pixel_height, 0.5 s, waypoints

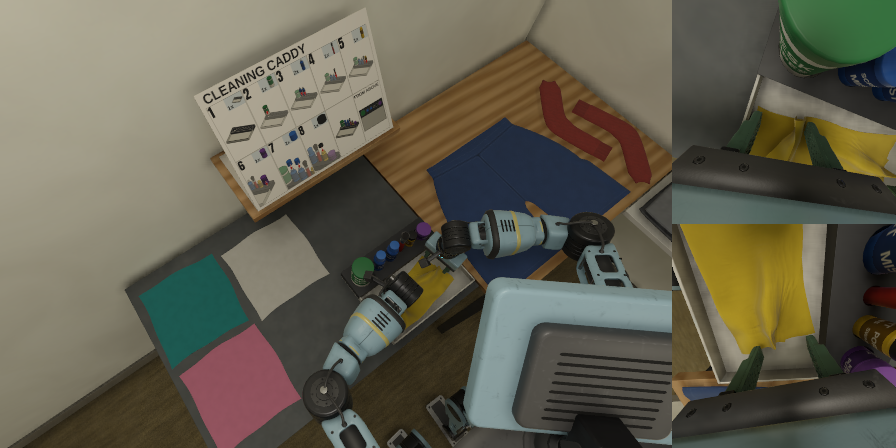R 314 1166 384, 0 100 1, -72 -1 69, 60. L 146 1166 269, -12 99 12, 71 0 71, 60. Base. Camera 1210, 0 92 40, 100 0 0

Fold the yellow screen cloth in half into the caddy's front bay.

R443258115501514500500 L387296114501516501500 B500500500
